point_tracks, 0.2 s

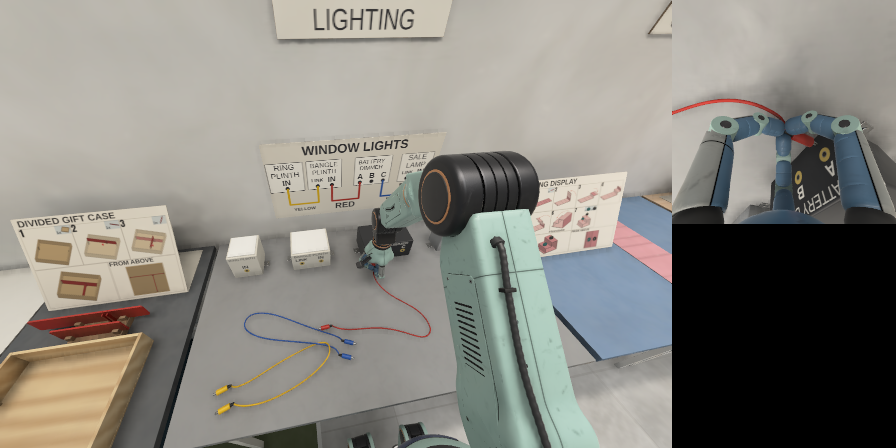R 140 165 813, -1 70 71, -18 -70 69, 4, tips 0 -8 133, 9 5 133, -10 5 133. Base. Head -9 43. Camera 705, 0 -73 -68
0: (378.9, 248.2, 0.727)
1: (374.9, 271.8, 0.805)
2: (372.9, 266.2, 0.821)
3: (0.000, -0.008, 0.133)
4: (0.009, 0.005, 0.133)
5: (-0.010, 0.005, 0.133)
base: (0.000, 0.000, 0.000)
head: (-0.163, 0.749)

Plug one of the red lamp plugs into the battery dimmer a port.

0: (379.4, 246.1, 0.733)
1: (375.5, 269.4, 0.811)
2: (373.8, 264.6, 0.825)
3: (0.000, -0.007, 0.132)
4: (0.007, 0.004, 0.132)
5: (-0.008, 0.005, 0.132)
head: (-0.164, 0.748)
